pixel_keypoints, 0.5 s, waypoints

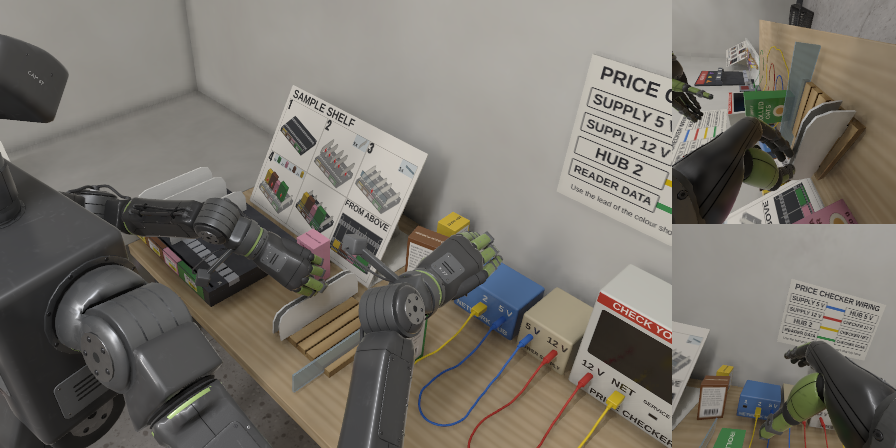R 173 62 950, 19 18 97, 75 -66 -2, 96, tips 15 -12 123, 21 106 124, 4 106 125, -13 107 122, -28 104 102. L -43 109 1167, 52 26 82, -66 -49 57, 8, tips 15 -35 124, 23 -57 125, 6 -58 125, -10 -40 66, -22 -39 59. Base. Camera 887, 0 -80 -61

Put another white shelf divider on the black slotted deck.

R611544500t500500500r500500500 L441570495474582497485596494t500500500i501497501m500500500r500500500l500500500 B500500500
